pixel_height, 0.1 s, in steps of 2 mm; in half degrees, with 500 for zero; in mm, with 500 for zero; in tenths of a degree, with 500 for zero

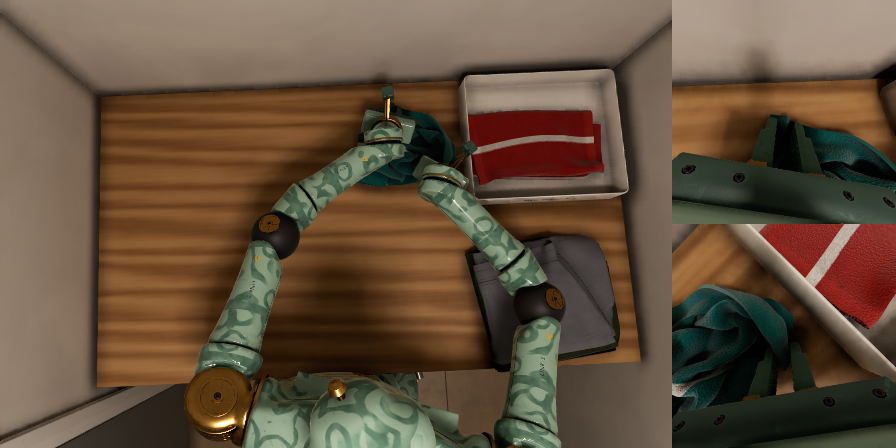R 241 1203 295, 19 91 37, 88 1 -48, 17. L 129 1206 439, 16 76 63, 97 0 -25, 19. Base. Camera 2025, 0 99 14, 100 0 0

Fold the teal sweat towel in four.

R440169411500500500500 L392111408499501500499 B500500500
